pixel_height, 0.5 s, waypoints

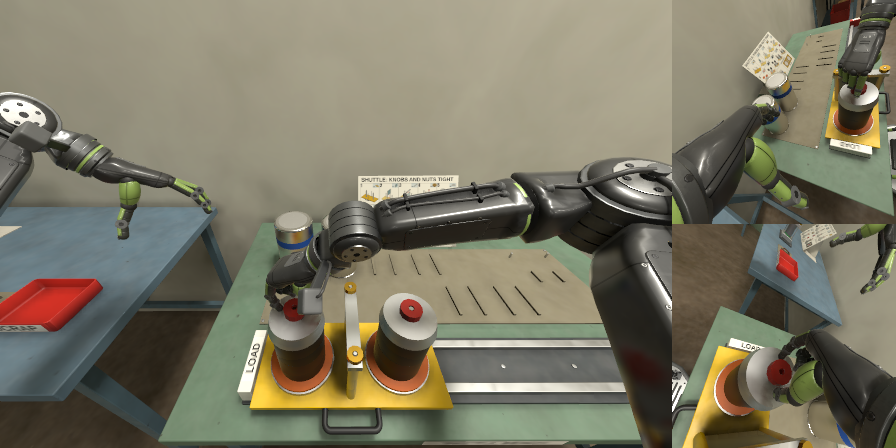R -79 371 261, 0 100 2, -94 0 33, 29, tips 8 17 125, 23 75 126, 6 45 69, -10 41 62, -21 40 55. L -330 252 369, 15 97 -19, -77 -1 -64, 96, tips 15 24 116, 21 -118 116, 4 -119 118, -13 -119 114, -28 -116 94. Base. Head 0 34. Camera 621, 0 57 82, 100 0 0

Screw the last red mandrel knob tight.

R293305252500500500471t499525498i503475495m500500498r500500500l500500500 L169222370t500499500i500499500m500499499r500500500l500500500 B500500500 E501500
